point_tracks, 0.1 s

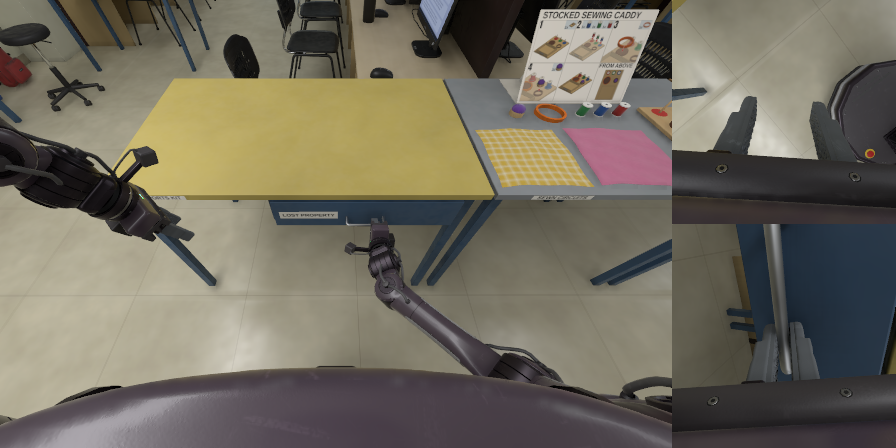R 125 0 856, 0 -52 85, 0 -86 -52, 10. L -323 6 544, 23 33 92, 72 57 -39, 47. Base. Head 0 55. Camera 740, 0 -57 -82
0: (378.6, 244.7, 0.753)
1: (373.2, 226.8, 0.864)
2: (373.8, 219.0, 0.848)
10: (122.1, 203.0, 0.434)
11: (186.7, 235.6, 0.531)
12: (170.9, 217.0, 0.557)
base: (0.000, 0.000, 0.000)
head: (-0.001, 0.961)

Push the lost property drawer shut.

0: (378.1, 241.8, 0.759)
1: (372.8, 223.1, 0.867)
2: (373.3, 217.8, 0.856)
10: (122.3, 202.9, 0.435)
11: (186.8, 235.5, 0.532)
12: (171.0, 216.9, 0.558)
